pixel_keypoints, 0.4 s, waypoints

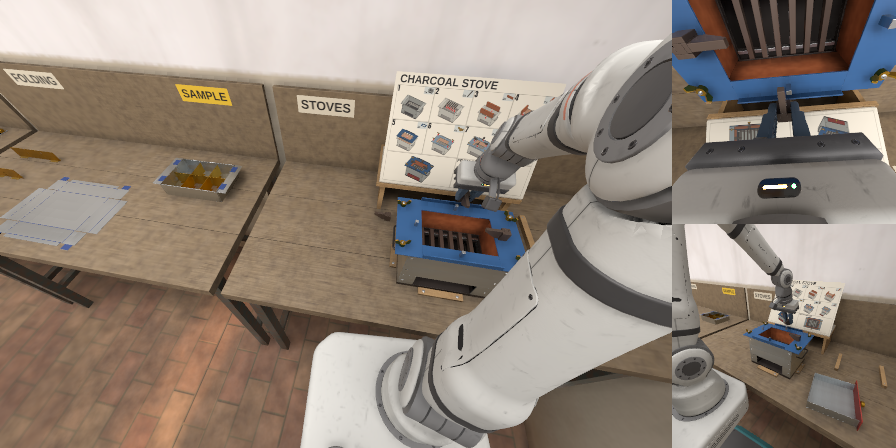R 331 -73 649, 6 32 95, -98 -15 11, 19. Base. Camera 674, 0 -62 -78

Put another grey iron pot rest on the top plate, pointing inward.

R651422502631458503623456500 B500500500
